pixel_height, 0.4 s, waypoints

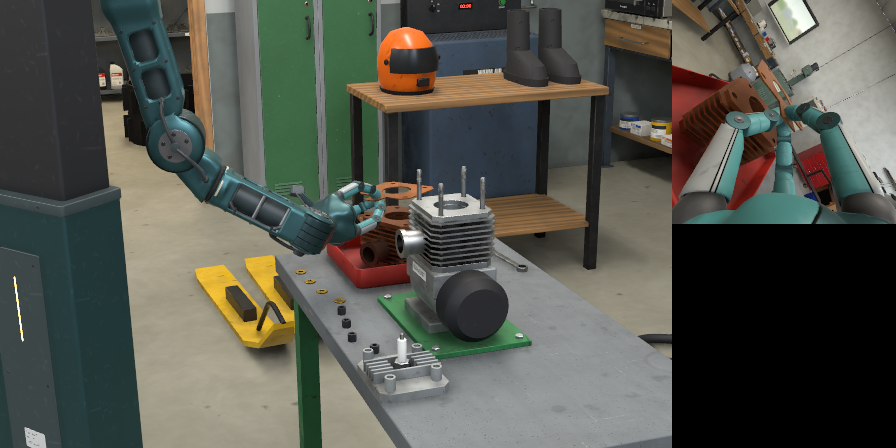R 57 523 1816, 68 -10 73, 60 -50 -63, 0, tips 0 -5 149, 8 5 152, -5 3 151. Base. Camera 664, -1 30 95, 100 3 0

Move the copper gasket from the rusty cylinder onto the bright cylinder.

R373175189500500500552t500530474i458476453m539477454
